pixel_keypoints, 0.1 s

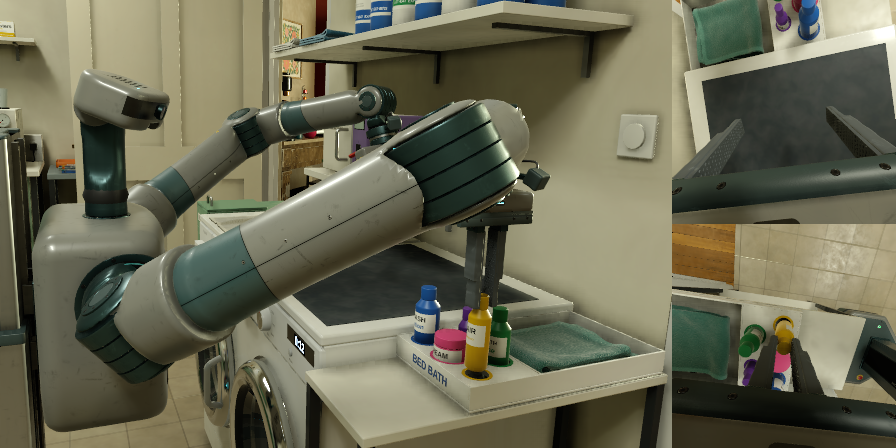R 223 114 928, -3 98 19, -92 4 -39, 21. L 141 -5 1272, 22 98 -3, -91 20 -36, 128. Base. Camera 452, 3 -98 -19

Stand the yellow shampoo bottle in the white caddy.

R650496500654609499635612501 L553412500 B500500500
